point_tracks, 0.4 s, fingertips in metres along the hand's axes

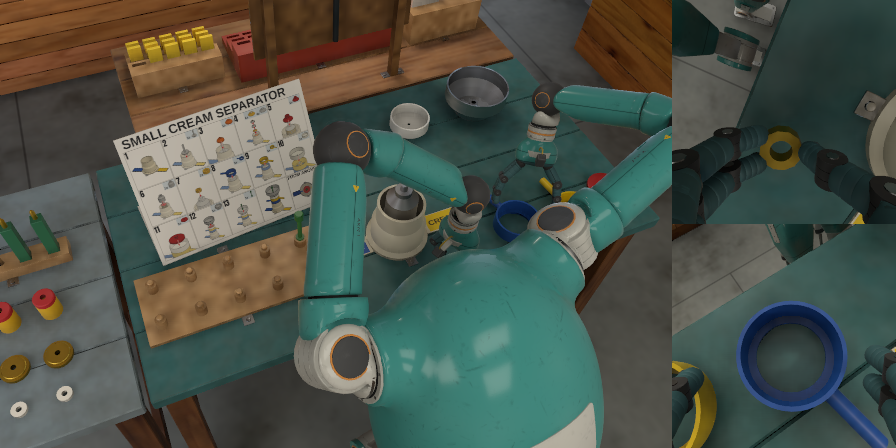R 437 -56 1434, -10 91 39, -99 -14 8, 119, tips 0 -69 146, 12 67 147, -12 67 147. L 249 86 1354, -2 60 80, -69 -58 43, 22, tips 0 19 144, 12 -19 146, -12 -20 146. Base. Camera 1174, 2 -60 -80
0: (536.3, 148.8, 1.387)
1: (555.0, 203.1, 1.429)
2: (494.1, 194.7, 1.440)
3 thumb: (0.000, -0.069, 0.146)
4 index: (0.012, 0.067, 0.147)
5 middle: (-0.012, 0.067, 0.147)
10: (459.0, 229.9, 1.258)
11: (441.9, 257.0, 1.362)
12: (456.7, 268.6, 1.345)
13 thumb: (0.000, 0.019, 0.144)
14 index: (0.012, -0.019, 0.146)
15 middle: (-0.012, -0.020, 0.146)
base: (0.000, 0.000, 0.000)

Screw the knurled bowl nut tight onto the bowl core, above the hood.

0: (536.2, 148.8, 1.387)
1: (554.9, 203.1, 1.429)
2: (494.1, 194.7, 1.440)
4 index: (0.012, 0.066, 0.147)
10: (447.4, 189.3, 1.213)
11: (432.2, 223.7, 1.312)
12: (443.9, 229.0, 1.304)
13 thumb: (0.000, 0.001, 0.136)
14 index: (0.012, -0.004, 0.140)
15 middle: (-0.012, -0.003, 0.140)
